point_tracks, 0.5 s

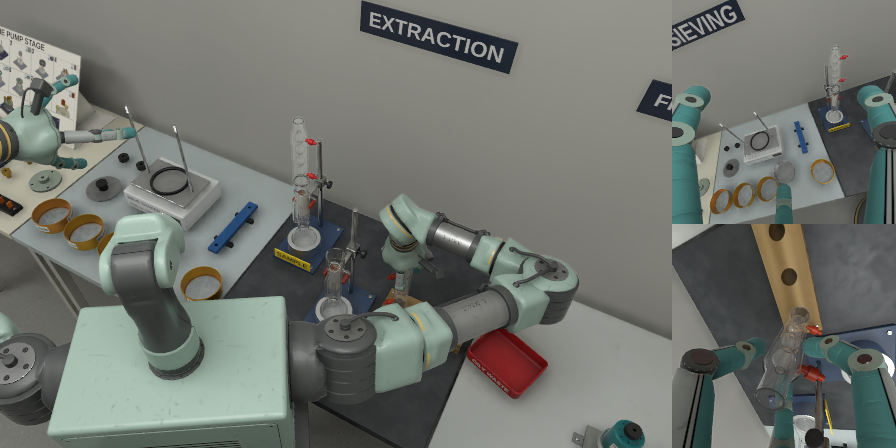R 158 110 1225, 12 50 86, -96 28 -3, 42, tips 0 -29 147, 25 15 146, -25 15 147. L -412 -165 903, 45 -29 85, 89 21 -40, 142, tips 0 82 147, 71 -41 147, -71 -41 147. Base. Camera 1177, 1 -65 -76
0: (403.4, 246.4, 1.122)
1: (416.9, 267.0, 1.226)
2: (391.0, 274.6, 1.224)
3: (0.000, -0.029, 0.147)
4: (0.025, 0.015, 0.146)
5: (-0.025, 0.015, 0.147)
10: (24.2, 136.1, 0.802)
11: (126.2, 132.1, 0.871)
12: (58.4, 119.3, 0.936)
13: (0.000, 0.082, 0.147)
14: (0.071, -0.041, 0.147)
15: (-0.071, -0.041, 0.147)
base: (0.000, 0.000, 0.000)

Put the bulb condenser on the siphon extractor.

0: (403.5, 246.4, 1.122)
1: (412.1, 268.4, 1.225)
2: (395.9, 273.2, 1.224)
3: (0.000, -0.020, 0.146)
4: (0.018, 0.011, 0.145)
5: (-0.016, 0.009, 0.145)
10: (24.1, 136.1, 0.802)
11: (126.1, 132.1, 0.871)
12: (58.4, 119.3, 0.936)
